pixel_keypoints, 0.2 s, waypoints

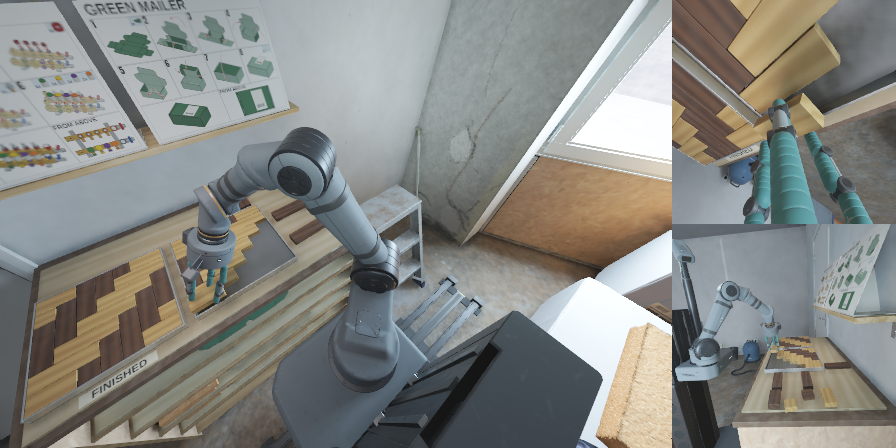R -357 187 616, -36 80 48, 70 -11 70, 52. Base. Camera 659, 0 -66 -75

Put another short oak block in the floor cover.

R374549519359605515384595501 B500500500
